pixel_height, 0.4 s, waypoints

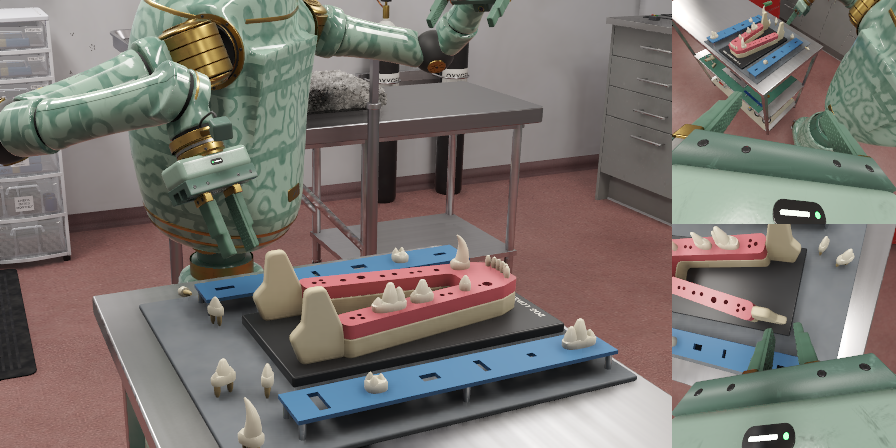R -123 408 1113, 39 85 -35, -69 2 -73, 27. L 229 189 1705, -42 54 -73, -84 8 54, 110. Base. Camera 531, 0 32 95, 100 -1 0

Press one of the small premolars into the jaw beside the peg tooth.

R218282064501487500500 L461018342 B500500500
